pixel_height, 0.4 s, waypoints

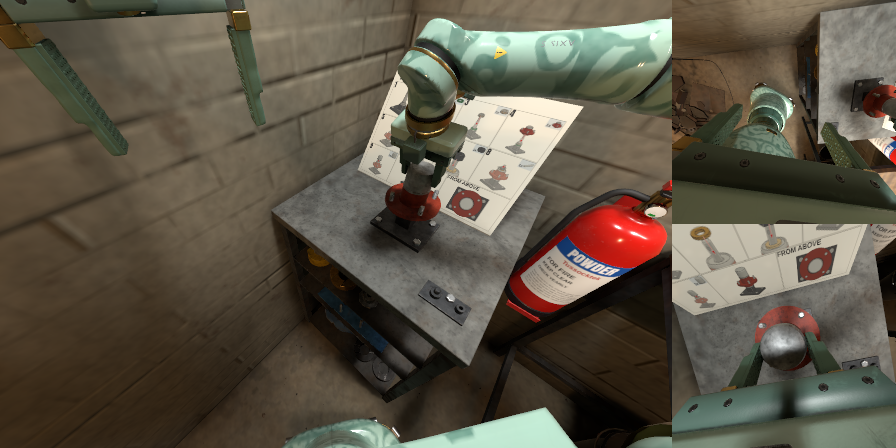R 174 268 389, 23 94 25, 72 0 -69, 58. L -134 88 208, 0 100 2, 89 -1 46, 110. Base. Camera 431, 0 73 68, 100 0 0

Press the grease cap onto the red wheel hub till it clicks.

R420173163499500500517 L189121344 B500500500
